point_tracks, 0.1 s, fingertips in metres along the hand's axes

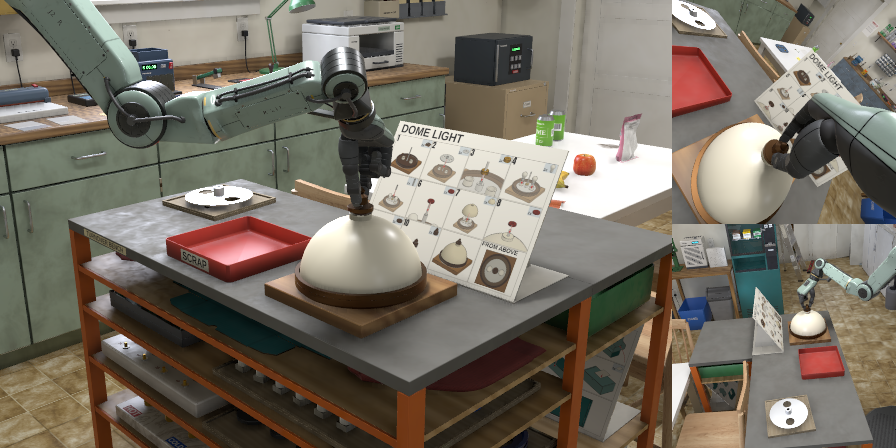R 45 -56 1450, 1 95 31, 38 -29 88, 9, tips 20 37 148, 21 76 149, 8 54 76, -13 51 67. Base. Camera 606, -1 -95 -31
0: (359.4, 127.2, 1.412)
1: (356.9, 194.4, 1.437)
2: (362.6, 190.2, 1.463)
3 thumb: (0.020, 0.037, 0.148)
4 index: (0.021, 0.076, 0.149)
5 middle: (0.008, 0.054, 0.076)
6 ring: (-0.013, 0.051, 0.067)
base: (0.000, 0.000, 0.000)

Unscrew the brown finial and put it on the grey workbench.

0: (360.1, 127.2, 1.413)
1: (359.8, 193.8, 1.441)
2: (359.9, 190.7, 1.460)
3 thumb: (0.021, 0.048, 0.145)
4 index: (0.022, 0.067, 0.146)
